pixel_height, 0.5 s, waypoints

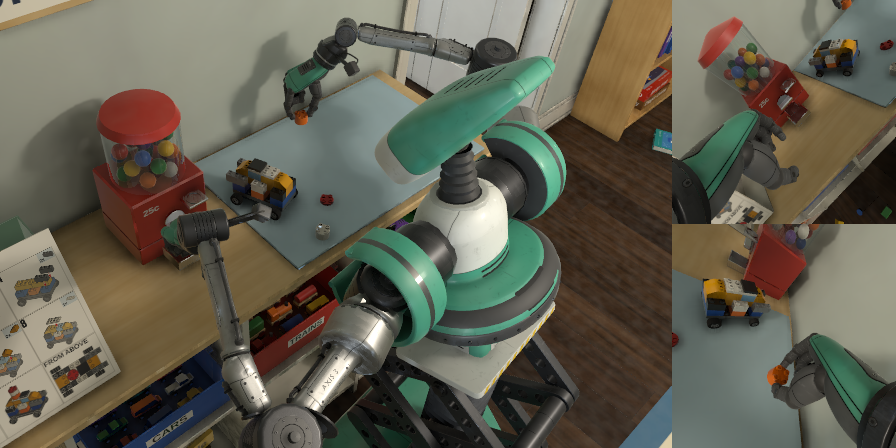R -18 1020 1335, 1 100 1, -95 1 -31, 14, tips 15 27 124, 16 68 125, 6 44 67, -10 40 59, -21 39 54. L -182 962 816, 0 100 0, 45 0 -89, 29, tips 15 -17 124, 15 -77 125, 6 -44 74, -10 -41 66, -22 -39 60. Base. Camera 1140, 5 72 69, 100 -6 0

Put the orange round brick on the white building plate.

R280140142499561501487t501518495i502481494m500501496r499502497l500501498 L199260178500500500501t500500500i500501500m501501500r500500500l501500500 B500500500
